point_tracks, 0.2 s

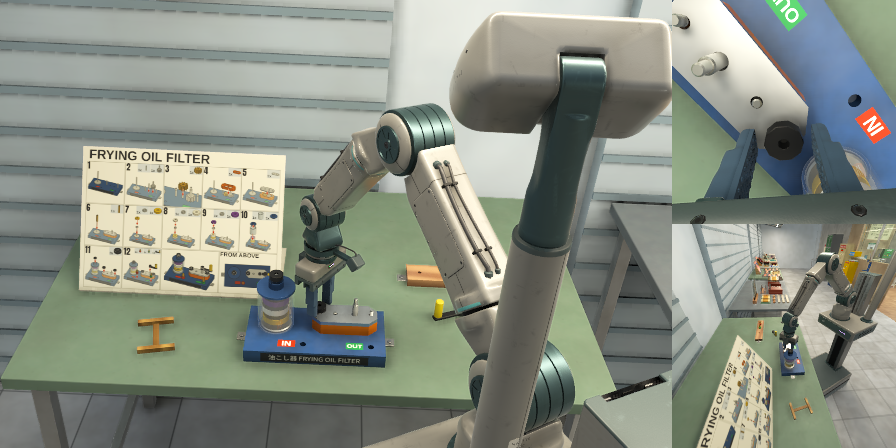R -33 163 1552, -4 85 53, -58 41 -70, 41. Base. Camera 1060, 4 -84 -54
0: (320.3, 254.5, 1.489)
1: (327.4, 295.8, 1.574)
2: (309.7, 310.3, 1.531)
base: (0.000, 0.000, 0.000)

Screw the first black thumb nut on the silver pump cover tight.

0: (320.4, 254.4, 1.489)
1: (328.5, 294.8, 1.577)
2: (308.6, 311.3, 1.528)
